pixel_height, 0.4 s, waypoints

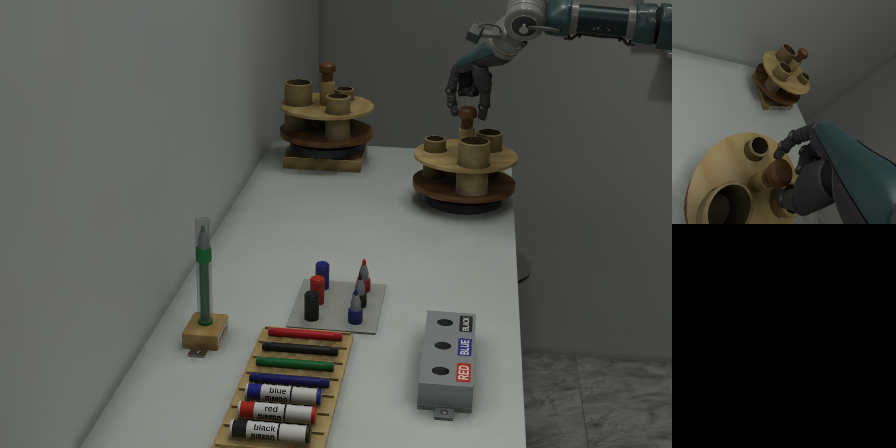R 254 545 1989, -1 100 1, -61 -1 80, 17, tips 3 26 125, 27 71 126, 6 45 70, -10 42 62, -21 40 56. Base. Camera 723, 1 36 93, 100 -2 0

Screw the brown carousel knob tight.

R468110178500500500483t507523498i498477495m500500499r500500500l500500500 B500500500
